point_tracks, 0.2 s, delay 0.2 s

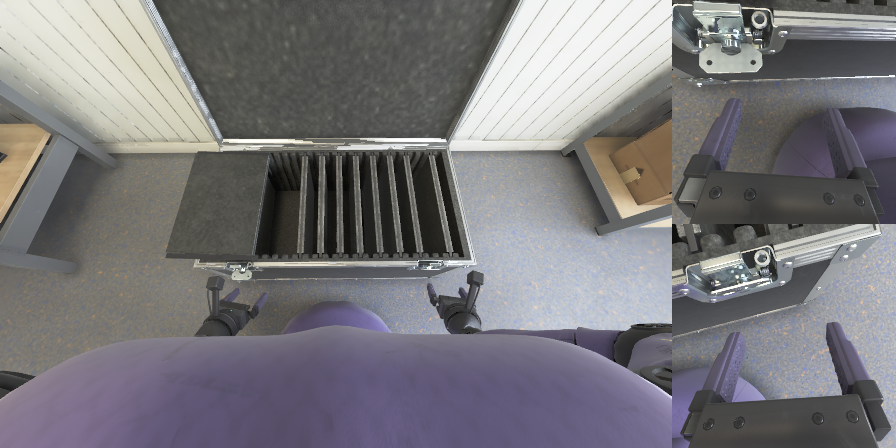R 285 172 581, 17 -30 94, 98 10 -15, 68. L -222 184 575, 17 -30 94, 98 11 -15, 68. Camera 919, 0 -36 -93
0: (462.0, 322.8, 0.468)
1: (427.4, 287.1, 0.587)
2: (463.3, 292.0, 0.574)
10: (217.1, 329.7, 0.462)
11: (264.3, 297.4, 0.568)
12: (232.6, 292.1, 0.581)

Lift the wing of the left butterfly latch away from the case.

0: (458.1, 322.2, 0.469)
1: (424.5, 286.5, 0.588)
2: (460.1, 291.4, 0.575)
10: (214.3, 329.1, 0.468)
11: (261.5, 296.9, 0.574)
12: (230.1, 291.7, 0.587)
